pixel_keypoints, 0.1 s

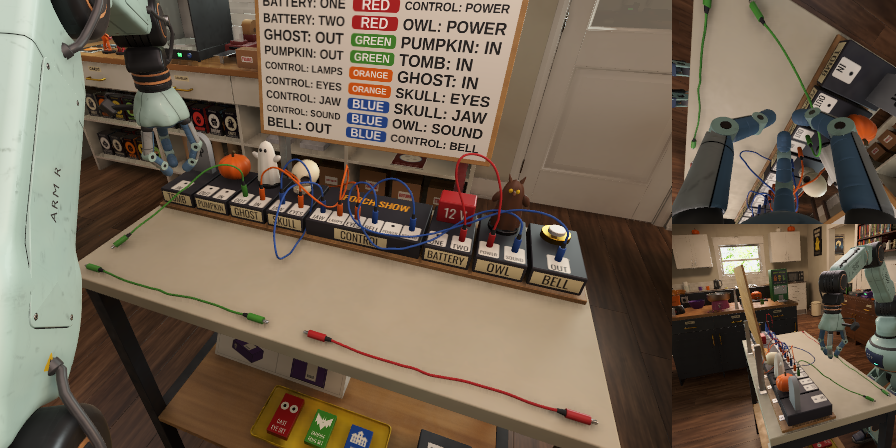R -314 -117 755, -1 80 60, 45 -53 72, 23, tips 0 -19 147, 17 9 146, -17 10 147. Base. Camera 491, 0 -83 -56

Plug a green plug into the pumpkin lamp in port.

R316329525311425498331417502t500501500i500500500m500500500 B500500500
